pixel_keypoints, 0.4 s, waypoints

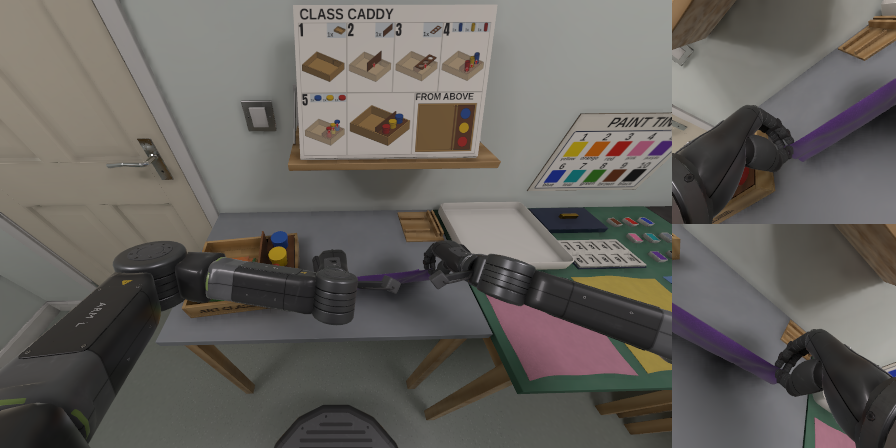R 251 120 614, -5 57 82, -12 -82 56, 0, tips 16 42 122, 23 56 124, 6 55 124, -10 43 56, -22 41 51. L 4 138 595, 0 56 83, 9 82 -56, 0, tips 17 -42 123, 24 -55 125, 6 -54 124, -10 -43 56, -22 -42 51. Base. Head 0 42. Camera 611, 0 -72 -70

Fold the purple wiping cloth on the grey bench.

R616556496597594493594582494t500505498i499497499m500498499r500500500l500500500 L502571497502609488501594497t500492497i499504499m501503499r500500500l500500500
